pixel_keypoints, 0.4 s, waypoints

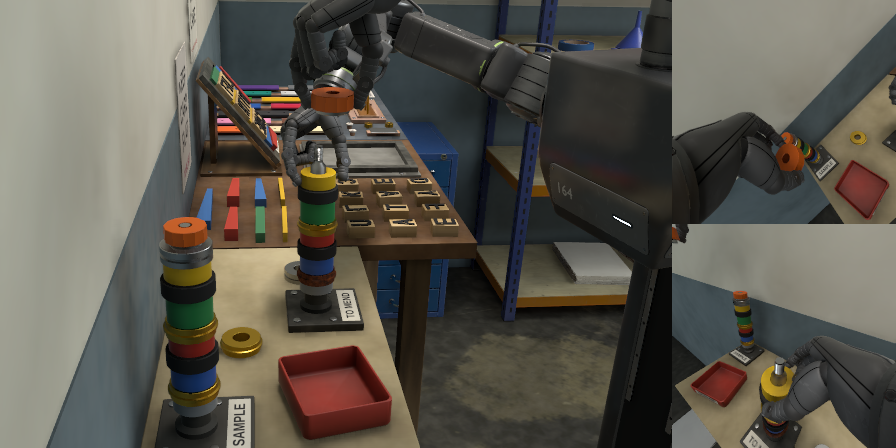R -22 -61 916, 19 96 -19, -93 12 -34, 31, tips 13 8 105, 12 67 105, 5 36 62, -8 34 55, -18 32 50. L -4 -113 656, -3 92 39, 100 3 1, 20, tips 15 -16 104, 13 -61 105, 5 -37 53, -8 -36 47, -18 -35 42. Base. Camera 1346, 3 -92 -39

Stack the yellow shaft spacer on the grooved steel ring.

R464292500498423499464428501t500506500i501499500m500500500r500500499l500500500 L499117500509309500482308500t501478494i503522493m500500500r500501501l500500500 B500500500
